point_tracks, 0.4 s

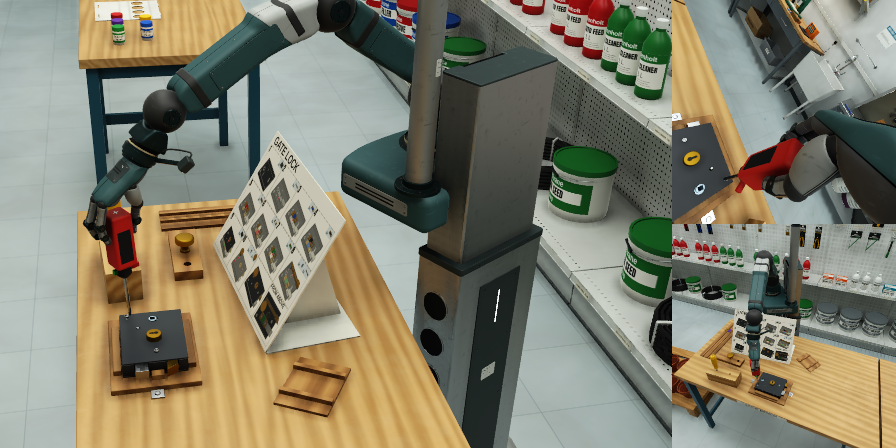R -393 14 1695, -7 81 58, -79 32 -53, 36, tips 16 20 124, 23 71 125, 7 72 126. Base. Camera 1080, 3 -87 -48
0: (112.1, 174.7, 1.625)
1: (131.0, 225.7, 1.710)
2: (102.5, 235.8, 1.680)
3: (0.016, 0.020, 0.124)
4: (0.023, 0.071, 0.125)
5: (0.007, 0.072, 0.126)
base: (0.000, 0.000, 0.000)

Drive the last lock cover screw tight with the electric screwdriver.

0: (111.8, 167.8, 1.618)
1: (127.0, 220.8, 1.699)
2: (105.9, 228.0, 1.677)
3: (0.017, 0.048, 0.116)
4: (0.022, 0.059, 0.122)
5: (0.005, 0.058, 0.121)
